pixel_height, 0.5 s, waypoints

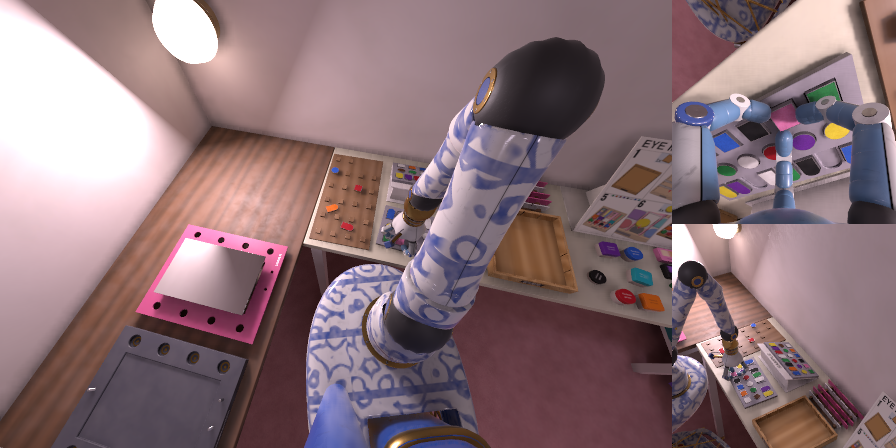R 204 707 331, 0 100 0, -23 0 97, 26, tips 0 -23 132, 17 11 132, -18 10 132. Base. Camera 720, 0 87 49, 100 0 0

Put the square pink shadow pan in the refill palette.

R400241013500500500499i500500500m500501500 B500500500
